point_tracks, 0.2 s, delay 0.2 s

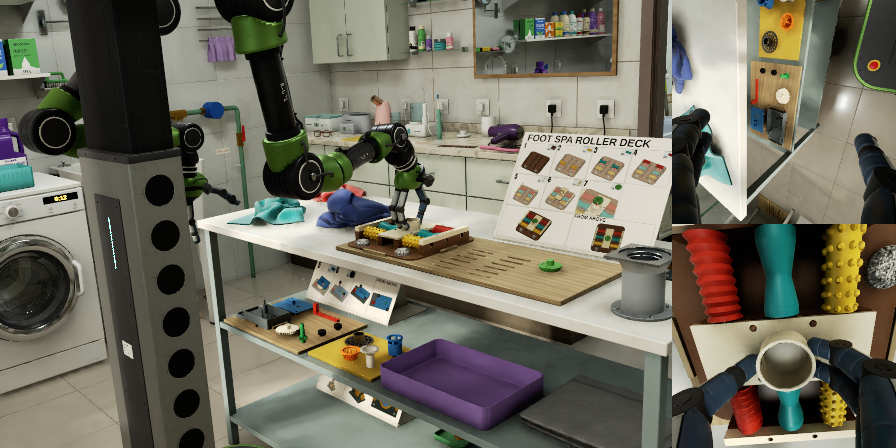R 195 -7 1849, 6 97 22, -75 19 -63, 41, tips 0 -29 144, 12 29 146, -12 29 146. L -323 -14 1903, 46 71 53, -60 69 -41, 126, tips 0 75 145, 12 -74 147, -12 -74 147. Base. Camera 509, -7 -97 -24
0: (408.6, 174.5, 1.823)
1: (418.0, 218.0, 1.869)
2: (402.0, 222.4, 1.830)
3: (0.000, -0.029, 0.144)
4: (0.012, 0.029, 0.146)
5: (-0.012, 0.029, 0.146)
10: (188.5, 184.6, 1.839)
11: (195.4, 237.0, 1.873)
12: (232.0, 199.4, 1.932)
13: (0.000, 0.075, 0.145)
14: (0.012, -0.074, 0.147)
15: (-0.012, -0.074, 0.147)
base: (0.000, 0.000, 0.000)

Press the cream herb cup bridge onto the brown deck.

0: (408.3, 173.8, 1.822)
1: (417.5, 217.5, 1.867)
2: (402.1, 221.6, 1.830)
3: (0.000, -0.030, 0.144)
10: (188.6, 184.5, 1.839)
11: (195.5, 236.8, 1.873)
12: (232.1, 199.3, 1.933)
